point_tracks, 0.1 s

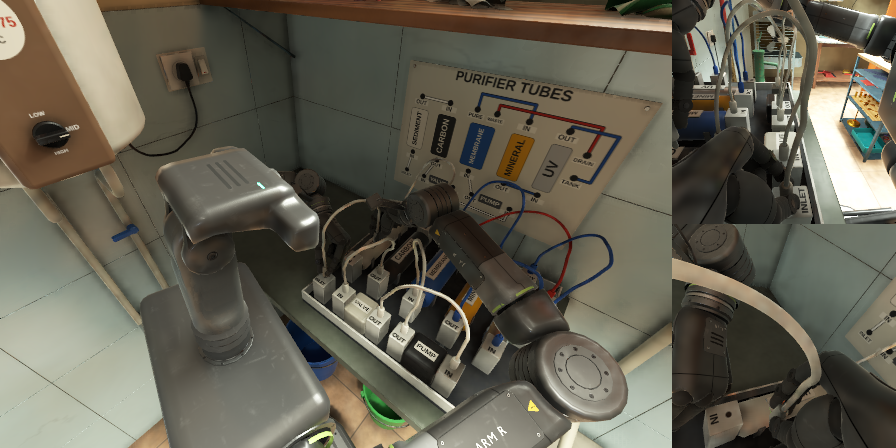R 103 27 746, -25 70 67, -9 -70 70, 6, tips 15 37 124, 24 57 125, 7 58 125, -10 43 56, -22 42 50. L -26 111 732, -24 97 6, -88 -24 40, 0, tips 15 -35 124, 17 -56 126, 7 -45 63, -10 -44 56, -22 -42 51. Base. Camera 1569, 0 -76 -65
0: (394.9, 197.2, 0.666)
1: (377.3, 237.5, 0.737)
2: (375.4, 230.0, 0.755)
3: (0.015, 0.037, 0.124)
4: (0.024, 0.057, 0.125)
5: (0.007, 0.058, 0.125)
6: (-0.010, 0.043, 0.056)
7: (-0.022, 0.042, 0.050)
10: (336.2, 220.9, 0.725)
11: (320.9, 267.4, 0.736)
12: (328.2, 269.9, 0.728)
13: (0.015, -0.035, 0.124)
14: (0.017, -0.056, 0.126)
15: (0.007, -0.045, 0.063)
16: (-0.010, -0.044, 0.056)
17: (-0.022, -0.042, 0.051)
base: (0.000, 0.000, 0.000)

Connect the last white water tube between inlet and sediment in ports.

0: (394.8, 196.9, 0.666)
1: (377.0, 236.4, 0.739)
2: (375.5, 230.6, 0.753)
3: (0.017, 0.053, 0.118)
4: (0.022, 0.049, 0.122)
5: (0.006, 0.049, 0.121)
7: (-0.021, 0.042, 0.051)
10: (336.5, 223.6, 0.732)
11: (321.5, 269.6, 0.743)
12: (328.5, 272.1, 0.735)
13: (0.022, -0.066, 0.110)
14: (0.022, -0.028, 0.112)
16: (-0.010, -0.043, 0.056)
